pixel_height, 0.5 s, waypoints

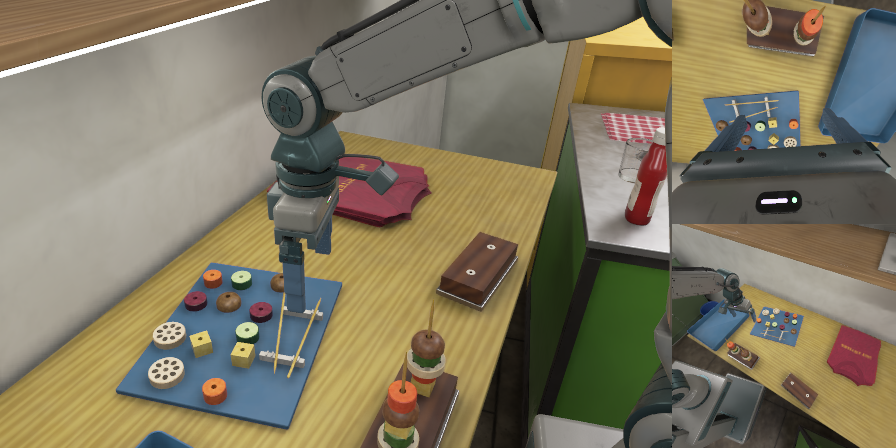R -32 402 533, 0 100 0, -24 0 -97, 110. Base. Camera 657, 0 53 85, 100 0 0

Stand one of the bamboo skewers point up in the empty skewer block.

R283220267519537515500 B500500500
